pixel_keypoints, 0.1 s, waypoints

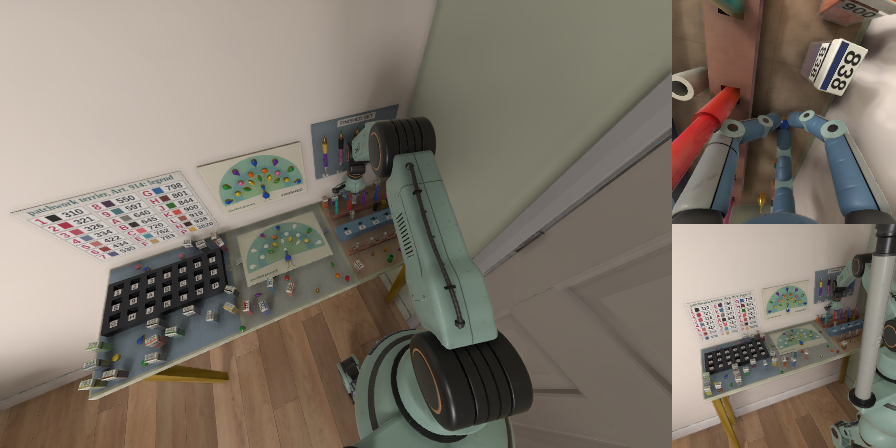R 65 -110 968, -4 52 86, -12 -85 51, 11, tips 0 -13 146, 12 7 147, -12 7 147. Base. Camera 1532, 0 -59 -81

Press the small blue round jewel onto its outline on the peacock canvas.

R517429491515465488513452496t500490500i505504499m495504500 B500500500
